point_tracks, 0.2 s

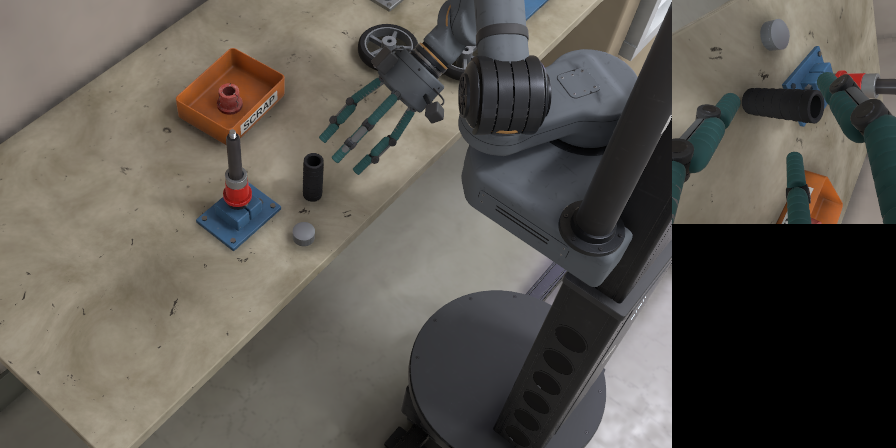R 10 -121 1538, -68 71 19, -10 17 -98, 76. Base. Camera 2064, 4 -57 -82
0: (390.0, 99.9, 1.514)
1: (343.6, 149.1, 1.585)
2: (338.2, 154.5, 1.490)
base: (0.000, 0.000, 0.000)

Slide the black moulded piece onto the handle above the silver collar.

0: (389.5, 99.7, 1.513)
1: (343.7, 148.9, 1.585)
2: (337.8, 154.7, 1.491)
